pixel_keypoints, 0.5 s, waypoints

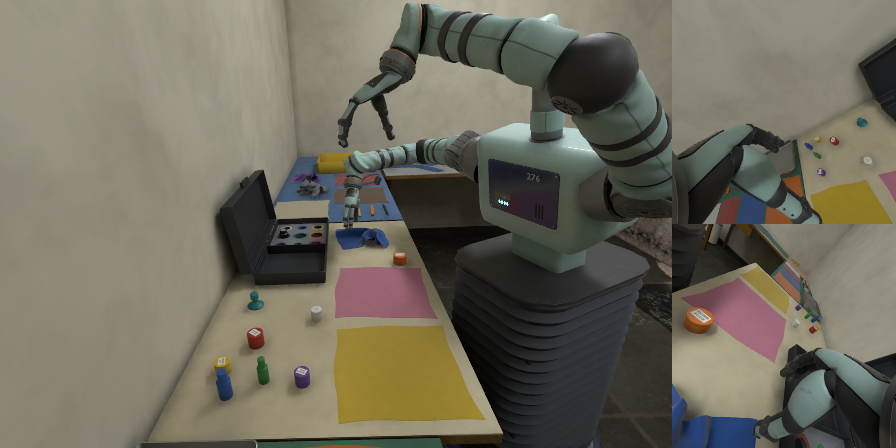R 56 -6 1185, 4 93 38, -34 37 -87, 60, tips 13 3 105, 18 75 106, 4 75 106. L 58 -160 649, 5 93 38, 92 -19 35, 81, tips 13 10 103, 18 -89 104, 3 -90 105. Base. Camera 548, -4 -93 -38

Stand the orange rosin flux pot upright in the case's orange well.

R562469423558515434564532416t500500500i499501500m500500500 L529265500553366500506375500
